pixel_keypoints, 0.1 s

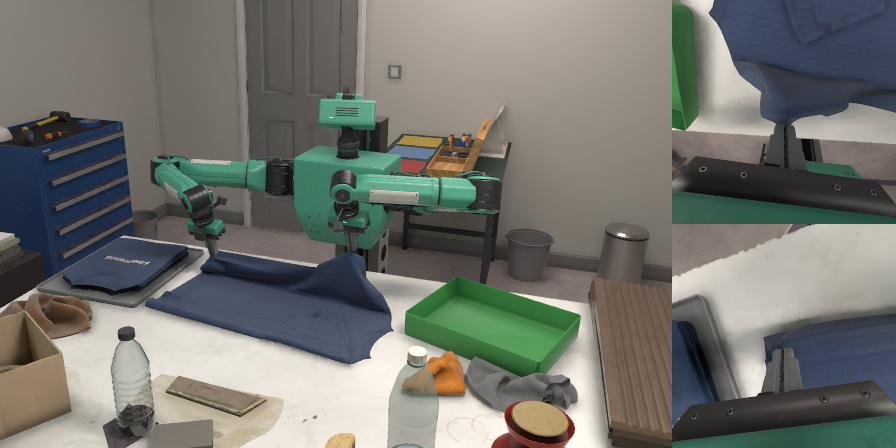R -396 87 2022, 12 79 60, 90 16 -40, 2. L 47 61 1799, 13 77 62, -90 -17 40, 3. Base. Camera 1687, 2 -94 -35

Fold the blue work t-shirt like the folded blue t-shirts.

R369494503376537502380538504 L511481503514528502518529504 B505500500
